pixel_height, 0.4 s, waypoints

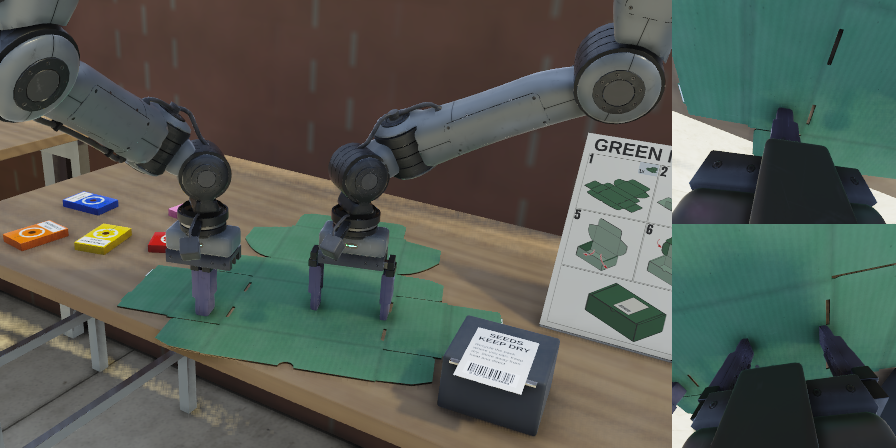R 47 510 904, 0 100 0, 98 0 -20, 94. L -167 510 884, -1 100 0, 98 1 -20, 0. Base. Camera 525, 2 39 92, 100 -5 0

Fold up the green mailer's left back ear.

R348298010499483500500 L207309010500483500500 B501500500
